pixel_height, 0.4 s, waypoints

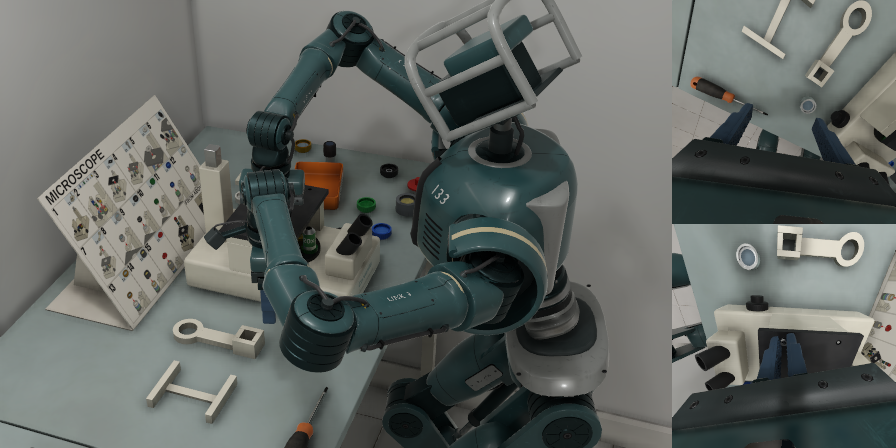R -125 989 1423, 0 100 1, -100 0 6, 10. L -119 982 1221, -1 100 0, 3 0 100, 84. Base. Camera 1161, -1 56 83, 100 1 0

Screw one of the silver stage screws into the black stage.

R274231172499441500515 L271297178 B500500500
